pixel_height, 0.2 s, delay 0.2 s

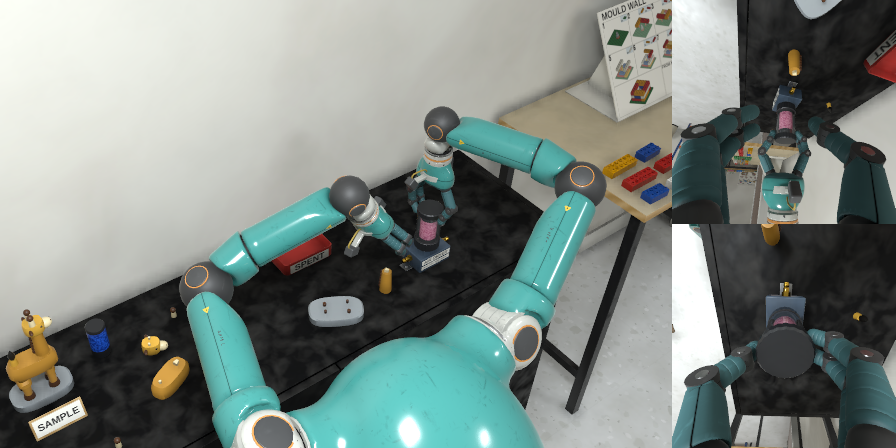R 224 1159 1340, 0 100 0, -66 0 75, 47, tips 0 -32 145, 12 32 147, -12 32 146. L 118 1106 1196, 35 83 43, -77 0 63, 54, tips 0 36 146, 12 -35 147, -12 -35 147. Base. Camera 1299, 1 67 75, 100 -1 0

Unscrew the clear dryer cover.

R430211141501504500501t500498500i500502500m500502500 L386237193500500500501t500500500i500500500m500500500 B500500500
